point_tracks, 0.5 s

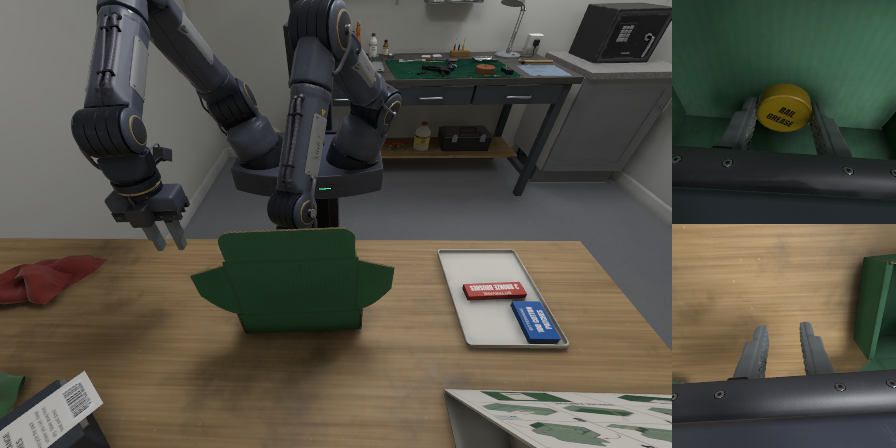R -320 36 583, 3 76 65, 100 -4 0, 30. L -72 182 624, 3 93 36, 100 -4 1, 50. Base. Camera 1422, -2 -76 -65
0: (142.0, 190.4, 0.505)
1: (156.6, 242.3, 0.583)
2: (182.4, 241.4, 0.583)
10: (295.8, 259.3, 0.581)
11: (317.2, 310.4, 0.624)
12: (283.5, 311.8, 0.623)
base: (0.000, 0.000, 0.000)

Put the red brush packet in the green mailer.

0: (142.1, 190.5, 0.505)
1: (156.6, 242.4, 0.583)
2: (182.4, 241.4, 0.583)
10: (296.3, 259.1, 0.581)
11: (321.2, 310.1, 0.624)
12: (280.2, 311.8, 0.623)
